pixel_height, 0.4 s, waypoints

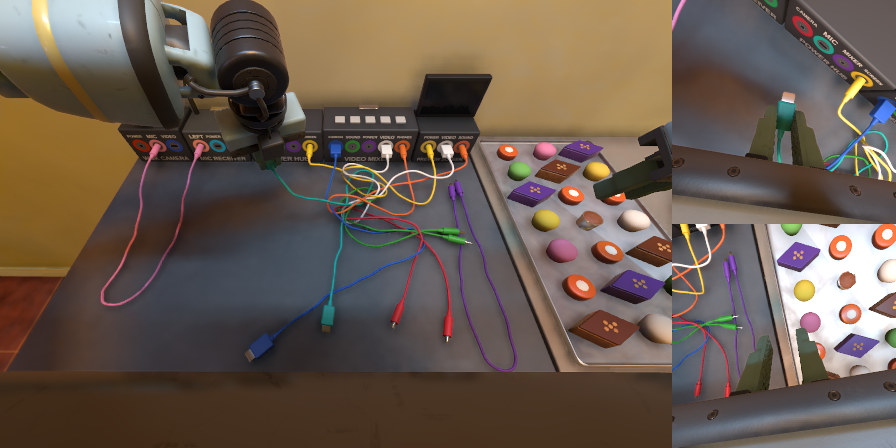R 346 245 222, -1 94 34, 100 0 0, 27. L -117 325 362, -14 94 31, 91 -1 42, 17. Base. Head 0 55. Camera 428, 0 82 57, 100 0 0

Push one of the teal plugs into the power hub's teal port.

R621188183501500500500 L271151069501549501484 B500499500 E499496
